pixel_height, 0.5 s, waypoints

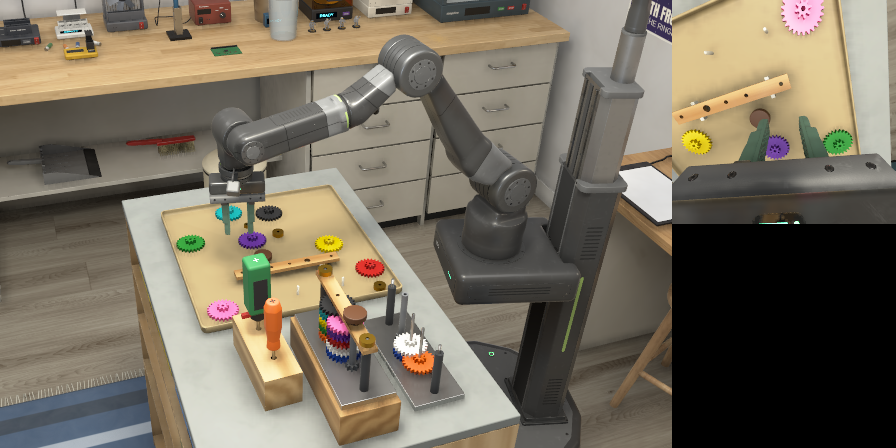R -172 967 1465, 1 100 0, -99 1 -12, 36. Base. Camera 1084, 2 55 84, 100 -3 0

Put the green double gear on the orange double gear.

R191224060501502501500 B500500500
